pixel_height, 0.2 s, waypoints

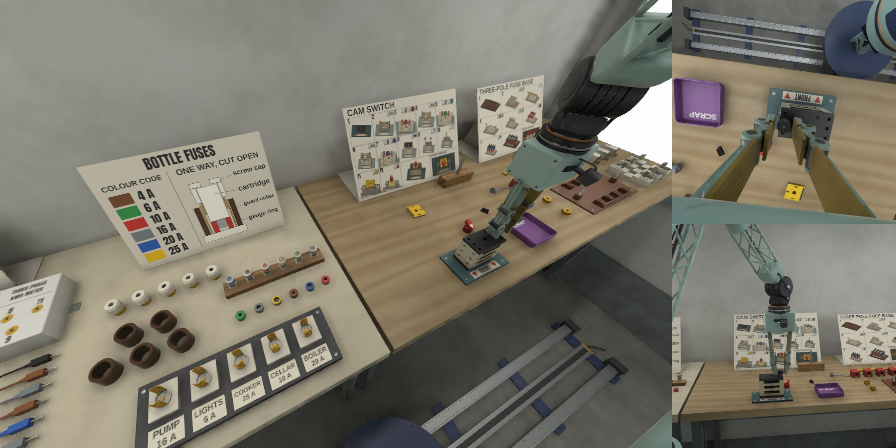R 443 476 446, 0 100 0, -90 0 -43, 32. Base. Camera 602, 0 72 69, 100 0 0

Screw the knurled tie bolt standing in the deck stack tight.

R501225127500424500500 B500500500
